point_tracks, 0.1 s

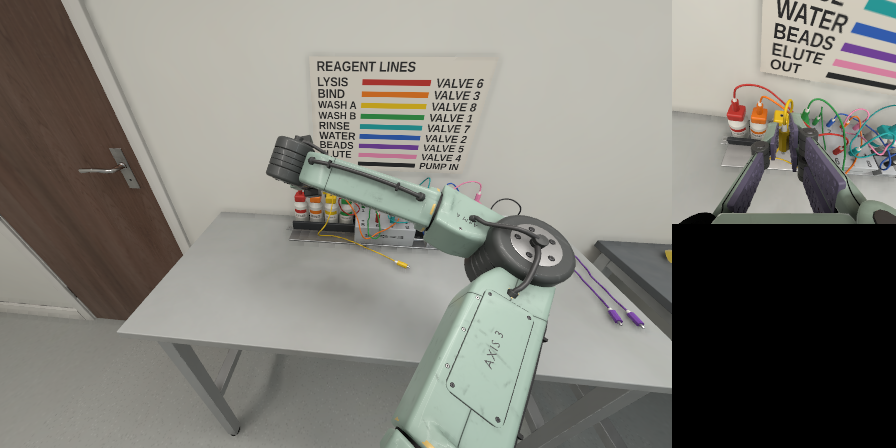R -35 -109 669, 17 -2 98, 98 -11 -17, 13. Base. Head 6 36. Camera 1363, 0 -81 -58
0: (309.8, 174.4, 0.551)
1: (316.1, 183.0, 0.672)
2: (328.0, 181.4, 0.666)
base: (0.000, 0.000, 0.000)
head: (0.100, 0.621)

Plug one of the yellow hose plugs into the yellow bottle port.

0: (312.4, 186.9, 0.571)
1: (320.6, 183.1, 0.688)
2: (327.7, 182.8, 0.684)
head: (0.099, 0.623)
